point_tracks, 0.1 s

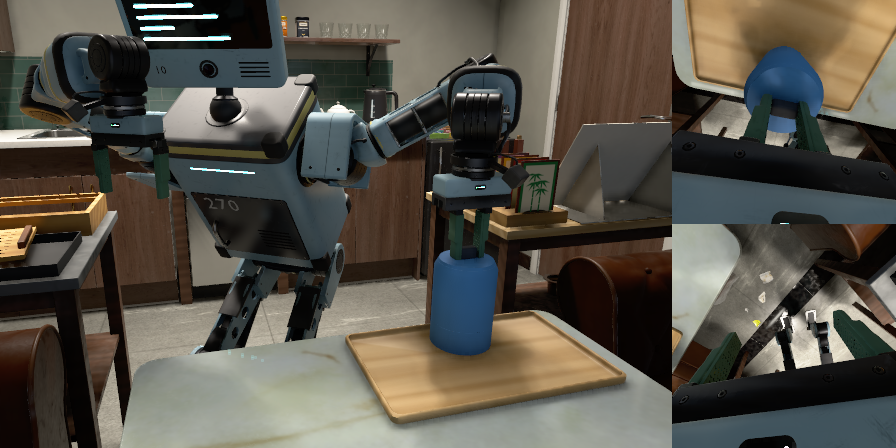R -341 -60 855, 0 96 27, -93 -10 35, 110. L 209 42 807, 0 96 27, -96 7 -26, 29. Base. Camera 429, 0 -96 -27
0: (124.6, 114.6, 0.823)
1: (164.2, 190.2, 0.833)
2: (102.8, 184.5, 0.878)
10: (471.8, 174.6, 0.775)
11: (452.3, 250.5, 0.801)
12: (480.0, 247.9, 0.813)
base: (0.000, 0.000, 0.000)

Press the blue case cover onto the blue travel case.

0: (124.5, 114.7, 0.823)
1: (164.1, 190.3, 0.833)
2: (102.7, 184.6, 0.878)
10: (471.5, 178.5, 0.777)
11: (447.2, 254.6, 0.800)
12: (484.3, 251.1, 0.817)
